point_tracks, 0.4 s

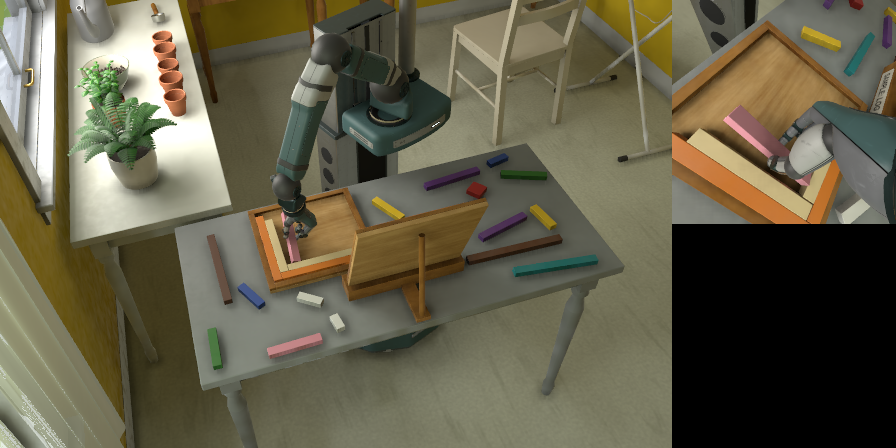R -126 35 1924, -45 63 63, 86 12 49, 10, tips 16 29 124, 16 63 125, 7 45 63. Base. Camera 2216, -5 -69 -72
0: (309.0, 208.3, 1.847)
1: (286.9, 234.3, 1.916)
2: (296.1, 235.5, 1.931)
3: (0.016, 0.029, 0.124)
4: (0.016, 0.063, 0.125)
5: (0.007, 0.045, 0.063)
base: (0.000, 0.000, 0.000)

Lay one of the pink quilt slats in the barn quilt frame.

0: (307.3, 213.3, 1.861)
1: (287.0, 239.3, 1.932)
2: (293.2, 240.0, 1.942)
3: (0.016, 0.040, 0.120)
4: (0.017, 0.051, 0.122)
